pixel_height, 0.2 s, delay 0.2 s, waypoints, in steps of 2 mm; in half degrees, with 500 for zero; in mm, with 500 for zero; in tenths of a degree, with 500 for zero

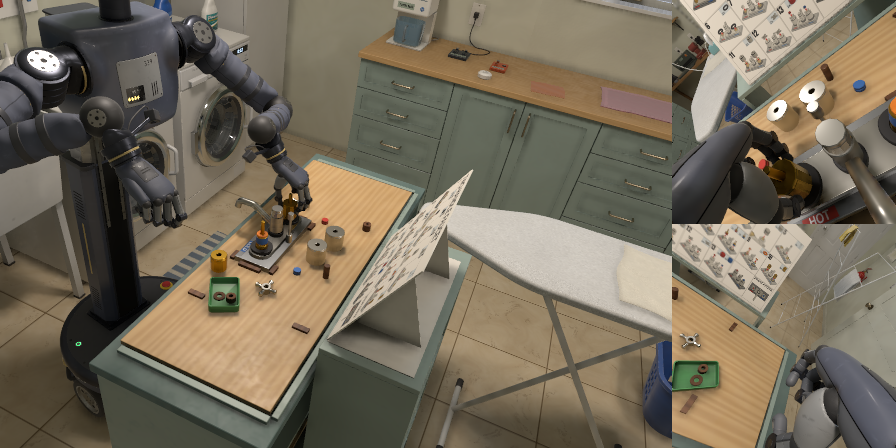R -261 650 849, 0 100 0, 88 0 -48, 21, tips 16 22 107, 17 71 108, 6 44 74, -10 40 66, -22 38 59. L -22 839 1231, 0 100 0, -93 0 36, 37, tips 15 -19 124, 24 -70 125, 7 -71 126, -10 -40 66, -21 -39 60. Base. Camera 1774, 7 58 81, 99 -12 0

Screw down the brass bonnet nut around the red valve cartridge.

R160223562500499500499i500500500m500500500r500500500l501500499 L289205468501537500482t501476495i499510498m499511496r500500496l501500496 B500500500
